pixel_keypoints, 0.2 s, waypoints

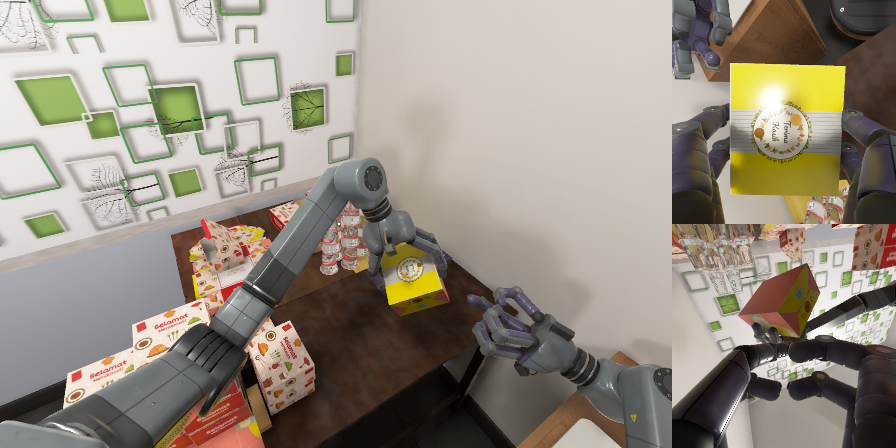R 285 159 622, -77 -50 40, -61 38 -70, 0, tips 0 0 176, 22 14 130, -22 13 130, -22 -13 130. L 177 117 707, 48 77 41, -87 38 31, 112, tips 22 68 177, 22 -64 176, -22 -64 176, -22 67 176. Camera 821, 0 -80 -60

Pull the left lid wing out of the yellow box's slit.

R697671501638610500635618500t500500500i500501501m500500500r500500500 L550514511553591480596553522t500486501i501525499m501525499r501470500
